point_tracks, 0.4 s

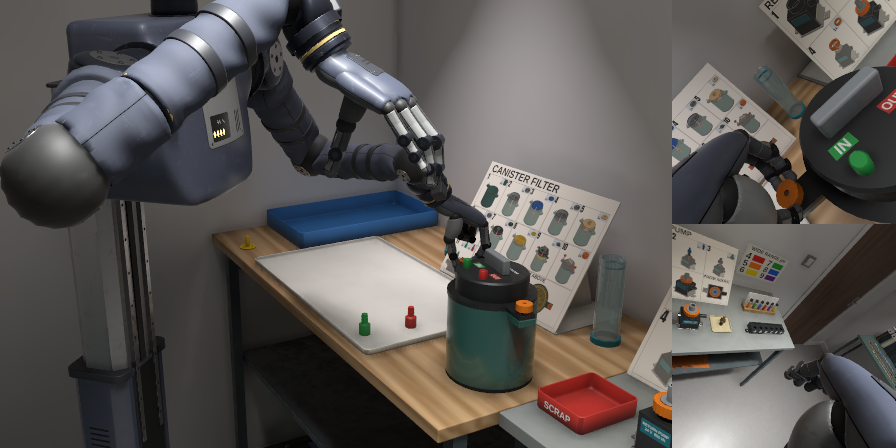R 50 -59 889, 1 95 31, 95 8 -29, 96, tips 15 -12 123, 21 106 124, 4 106 125, -13 107 122, -28 104 102. L 252 71 1541, 1 95 31, -98 6 -16, 20, tips 15 -28 125, 24 -64 125, 6 -62 125, -9 -40 59, -21 -40 53. Base. Camera 1578, -1 -95 -31
0: (380.6, 60.9, 0.852)
1: (330.7, 166.6, 0.906)
2: (431.3, 173.2, 0.872)
3: (0.015, -0.012, 0.123)
4: (0.021, 0.106, 0.124)
5: (0.004, 0.106, 0.125)
6: (-0.013, 0.107, 0.122)
7: (-0.028, 0.104, 0.102)
10: (467.7, 200.3, 1.504)
11: (455.3, 260.4, 1.538)
12: (474.9, 259.0, 1.545)
13: (0.015, -0.028, 0.125)
14: (0.024, -0.064, 0.125)
15: (0.006, -0.062, 0.125)
16: (-0.009, -0.040, 0.059)
17: (-0.021, -0.040, 0.053)
base: (0.000, 0.000, 0.000)

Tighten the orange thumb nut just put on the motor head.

0: (381.1, 61.0, 0.852)
1: (331.1, 166.8, 0.906)
2: (431.7, 173.4, 0.872)
10: (467.4, 200.2, 1.505)
11: (458.9, 258.9, 1.547)
12: (471.3, 260.6, 1.537)
13: (0.015, -0.046, 0.120)
14: (0.023, -0.056, 0.123)
15: (0.006, -0.054, 0.122)
16: (-0.010, -0.040, 0.057)
17: (-0.021, -0.040, 0.052)
